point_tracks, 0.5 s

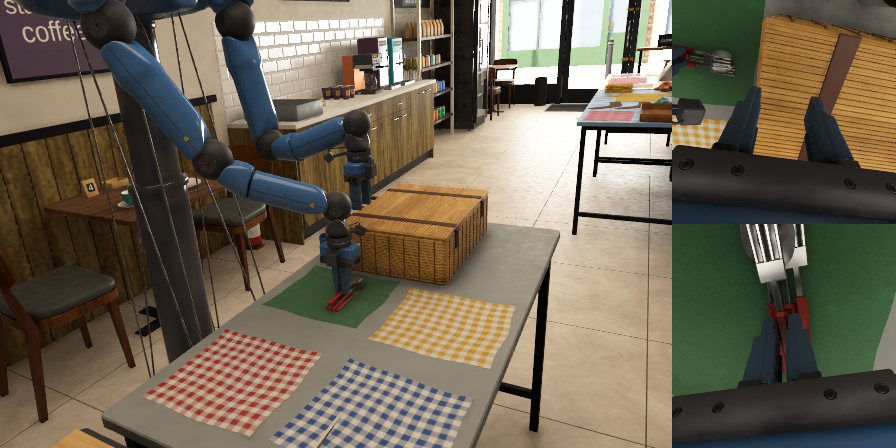R 18 166 1347, 7 94 34, 87 11 -49, 11. L 72 -60 1454, 7 93 35, 49 -34 80, 44. Base. Camera 1451, -7 -94 -34
0: (338.5, 244.1, 1.306)
1: (336.6, 285.4, 1.355)
2: (347.0, 287.4, 1.340)
10: (358.0, 160.3, 1.412)
11: (365.5, 198.5, 1.479)
12: (355.2, 205.4, 1.428)
base: (0.000, 0.000, 0.000)

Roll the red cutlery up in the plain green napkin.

0: (338.5, 244.1, 1.306)
1: (334.2, 284.9, 1.358)
2: (349.6, 287.9, 1.336)
10: (358.0, 160.4, 1.412)
11: (365.5, 198.5, 1.479)
12: (355.2, 205.4, 1.428)
